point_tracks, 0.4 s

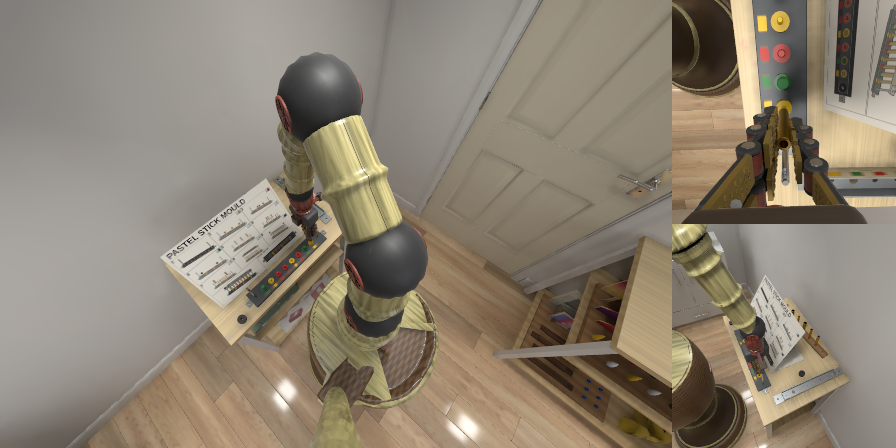R -109 36 959, 0 51 86, -75 -57 33, 11. Base. Camera 1755, 0 -51 -86
0: (304.1, 216.0, 0.856)
1: (310.2, 234.4, 0.954)
2: (304.6, 229.8, 0.964)
base: (0.000, 0.000, 0.000)

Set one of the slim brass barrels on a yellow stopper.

0: (304.5, 216.2, 0.857)
1: (309.5, 233.7, 0.957)
2: (305.9, 230.8, 0.964)
